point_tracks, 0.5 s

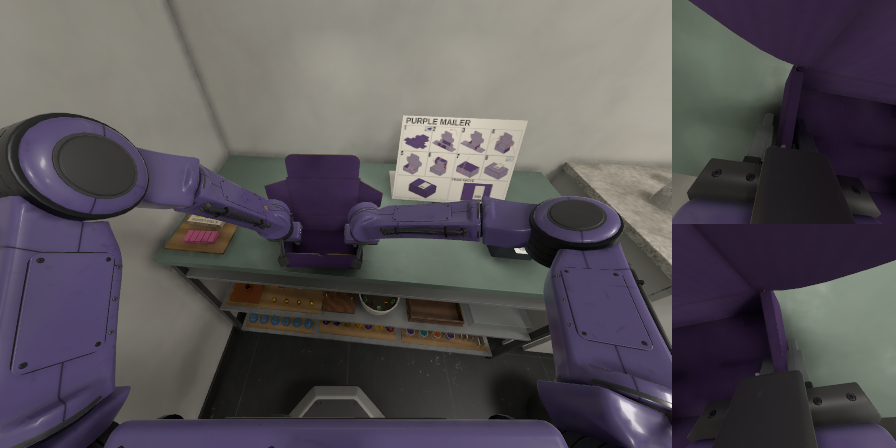R 73 60 725, 1 31 95, 100 2 -2, 13. L -145 52 730, 2 30 95, 100 3 -3, 30. Base. Head 0 49. Camera 1456, 0 -66 -75
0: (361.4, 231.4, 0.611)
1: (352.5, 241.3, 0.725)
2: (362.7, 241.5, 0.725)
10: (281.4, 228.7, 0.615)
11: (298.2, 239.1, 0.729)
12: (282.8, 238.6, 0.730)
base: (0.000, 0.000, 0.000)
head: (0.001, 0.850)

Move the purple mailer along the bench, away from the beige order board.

0: (363.1, 231.8, 0.609)
1: (355.0, 240.9, 0.725)
2: (363.3, 241.1, 0.724)
10: (269.9, 219.9, 0.536)
11: (294.0, 233.8, 0.649)
12: (270.0, 233.0, 0.651)
